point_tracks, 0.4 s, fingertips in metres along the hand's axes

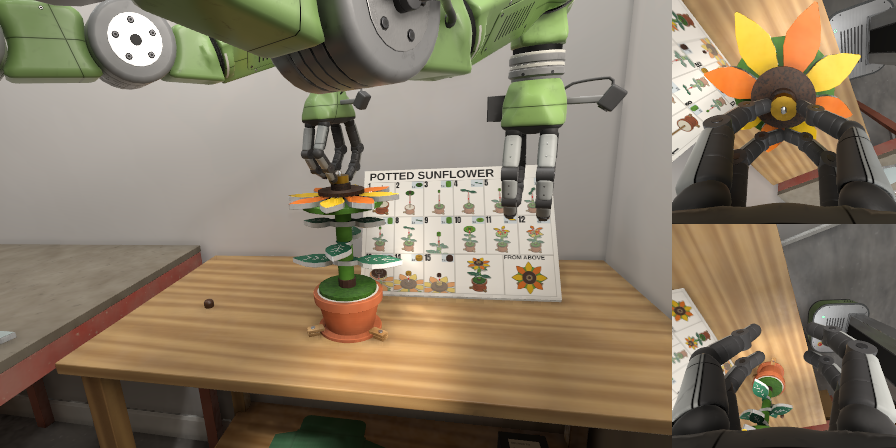R 248 -28 515, 7 96 26, -48 26 -84, 49, tips 18 -33 147, 18 32 147, -18 32 146, -18 -32 147. L -4 -91 727, 7 96 25, -72 23 -66, 23, tips 18 19 146, 18 -20 146, -18 -5 141, -18 6 142. Base. Camera 402, -7 -96 -26
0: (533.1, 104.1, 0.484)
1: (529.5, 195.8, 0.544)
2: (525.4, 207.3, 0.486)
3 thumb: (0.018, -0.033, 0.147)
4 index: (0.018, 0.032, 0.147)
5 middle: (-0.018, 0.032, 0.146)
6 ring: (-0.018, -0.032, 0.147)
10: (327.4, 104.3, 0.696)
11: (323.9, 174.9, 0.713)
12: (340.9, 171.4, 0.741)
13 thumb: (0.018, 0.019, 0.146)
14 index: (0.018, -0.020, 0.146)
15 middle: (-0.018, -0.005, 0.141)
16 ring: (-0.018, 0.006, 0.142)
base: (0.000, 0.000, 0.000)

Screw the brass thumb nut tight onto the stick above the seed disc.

0: (532.7, 104.0, 0.484)
1: (529.2, 195.7, 0.544)
2: (525.0, 207.1, 0.486)
4 index: (0.018, 0.033, 0.147)
10: (336.1, 103.1, 0.701)
11: (332.8, 171.8, 0.734)
12: (348.1, 171.1, 0.730)
13 thumb: (0.018, -0.003, 0.137)
14 index: (0.018, 0.011, 0.132)
15 middle: (-0.018, 0.010, 0.133)
16 ring: (-0.018, -0.010, 0.132)
